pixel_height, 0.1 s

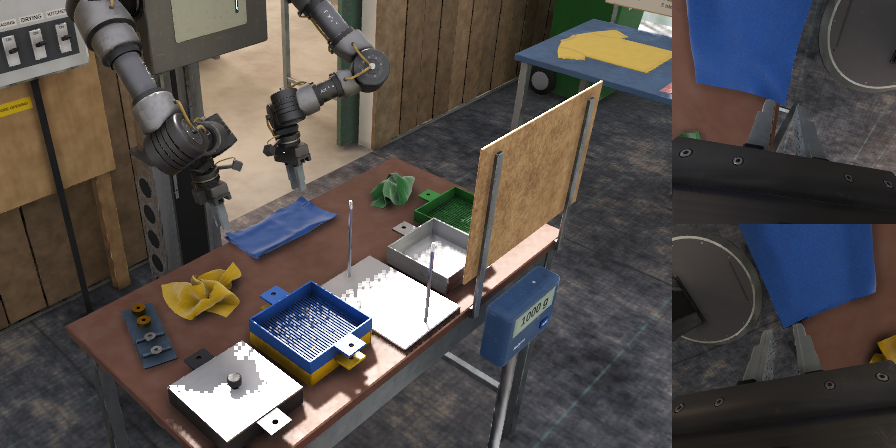R -286 1004 1521, 23 97 -10, 60 -23 -76, 23. L -98 1003 1713, 19 96 -20, -64 28 71, 23. Base. Camera 1049, 0 55 83, 100 -1 0

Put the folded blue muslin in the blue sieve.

R220217061507504499500 L297180061503502500500 B500500500
